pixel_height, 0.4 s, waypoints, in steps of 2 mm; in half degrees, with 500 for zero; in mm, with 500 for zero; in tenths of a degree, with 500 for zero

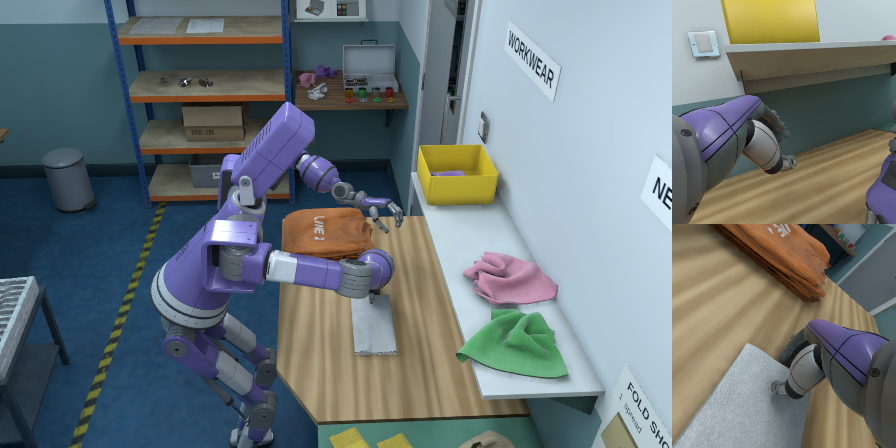R 129 1344 1550, 1 99 -12, -2 12 99, 34, tips 15 22 124, 21 71 125, 4 72 125, -12 72 122. L 202 1155 1698, 47 69 -55, -81 58 5, 30, tips 15 -24 124, 21 -69 125, 4 -70 125, -13 -70 122. Base. Camera 2141, 0 56 83, 100 -1 0

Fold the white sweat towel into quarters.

R370295398500500500490t500505500i500496500m500494500r500492500 L391226493500500500501t500500500
